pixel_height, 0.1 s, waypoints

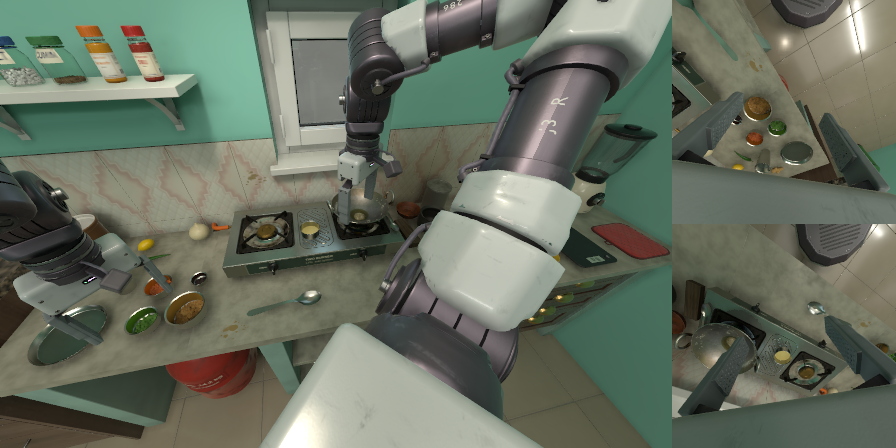R 51 326 426, 0 100 0, -56 0 -83, 104. L -365 383 196, 0 100 0, -56 0 -83, 104. Camera 596, 0 67 74, 100 0 0

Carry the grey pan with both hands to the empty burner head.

hold
